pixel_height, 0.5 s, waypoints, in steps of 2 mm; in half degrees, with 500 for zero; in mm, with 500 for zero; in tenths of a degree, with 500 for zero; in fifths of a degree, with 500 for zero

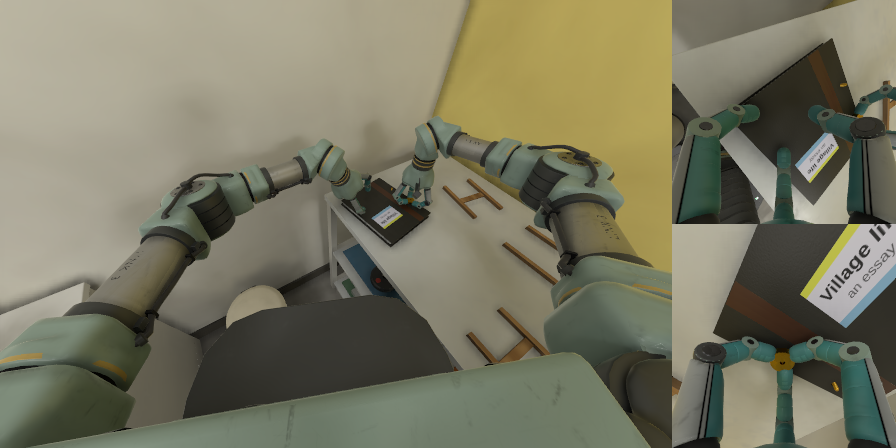R 245 540 528, 0 100 -1, -69 1 73, 17, tips 0 -18 132, 14 7 131, -13 8 130. L 74 513 522, 41 85 33, 66 -53 53, 64, tips 0 40 146, 35 -20 147, -35 -20 146. Base. Head -8 51. Camera 1340, 0 78 63, 100 0 0

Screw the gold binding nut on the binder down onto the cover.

R408201400501542500485t500516490i483491486m512483486 L358198410499499500507t500500501i502495501m496494502 B500500500
